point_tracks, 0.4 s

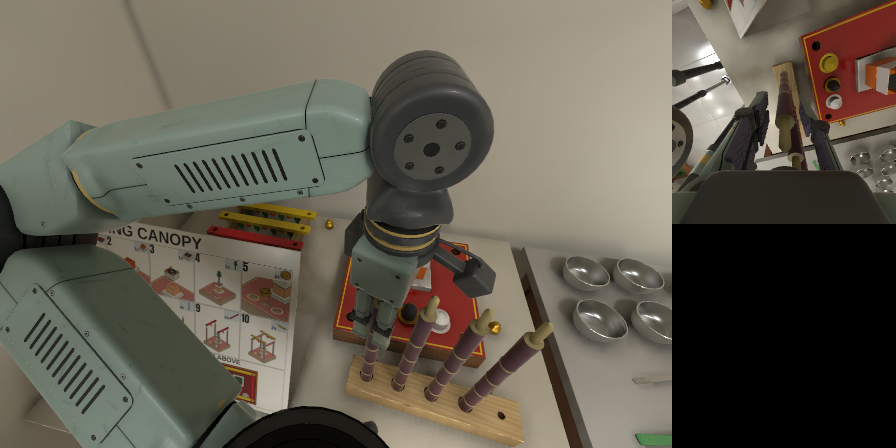R 55 110 360, 0 72 70, 51 -60 62, 40. Base. Head -14 44. Camera 1346, 0 -72 -70
0: (394.0, 248.3, 0.276)
1: (369.2, 332.5, 0.341)
2: (389.5, 294.1, 0.378)
base: (0.000, 0.000, 0.000)
head: (-0.249, 0.772)

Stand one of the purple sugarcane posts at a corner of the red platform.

0: (390.0, 257.8, 0.288)
1: (367.0, 337.3, 0.353)
2: (386.9, 299.6, 0.390)
